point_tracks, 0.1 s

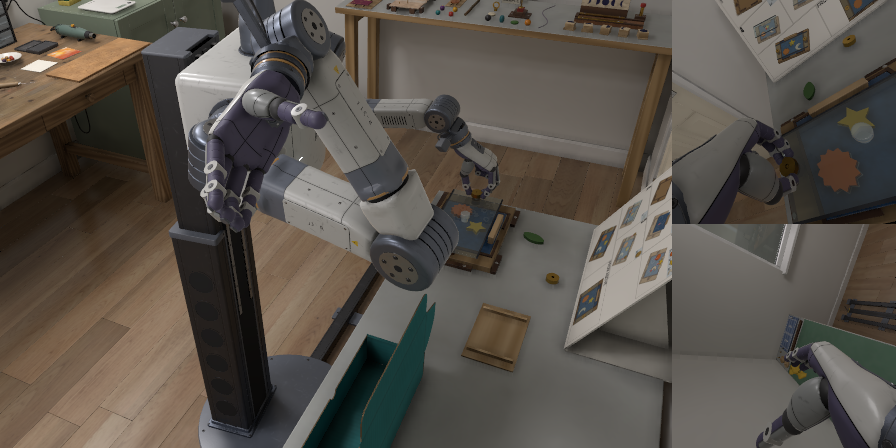R -63 -56 579, 39 49 -78, -75 65 4, 96, tips 15 -12 123, 21 106 124, 4 106 125, -13 107 122, -28 104 102. L 354 -82 1596, 3 80 60, -96 -15 24, 20, tips 16 -29 124, 24 -64 125, 6 -63 125, -10 -40 61, -21 -40 55. Base. Camera 940, -3 -81 -59
0: (230.9, 113.3, 0.672)
1: (314.0, 118.8, 0.576)
2: (218.1, 202.9, 0.581)
3: (0.015, -0.012, 0.123)
4: (0.021, 0.106, 0.124)
5: (0.004, 0.106, 0.125)
6: (-0.013, 0.107, 0.122)
7: (-0.028, 0.104, 0.102)
10: (481.5, 148.6, 1.524)
11: (468.1, 189.1, 1.601)
12: (484.1, 191.3, 1.591)
13: (0.016, -0.029, 0.124)
14: (0.024, -0.064, 0.125)
15: (0.006, -0.063, 0.125)
16: (-0.010, -0.040, 0.061)
17: (-0.021, -0.040, 0.055)
base: (0.000, 0.000, 0.000)

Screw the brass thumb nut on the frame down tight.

0: (231.2, 113.6, 0.671)
1: (314.3, 119.3, 0.576)
2: (218.3, 203.3, 0.580)
10: (481.8, 148.4, 1.524)
11: (472.3, 188.3, 1.603)
12: (480.4, 192.1, 1.588)
13: (0.016, -0.045, 0.119)
14: (0.023, -0.055, 0.122)
15: (0.006, -0.055, 0.122)
16: (-0.010, -0.040, 0.059)
17: (-0.021, -0.039, 0.054)
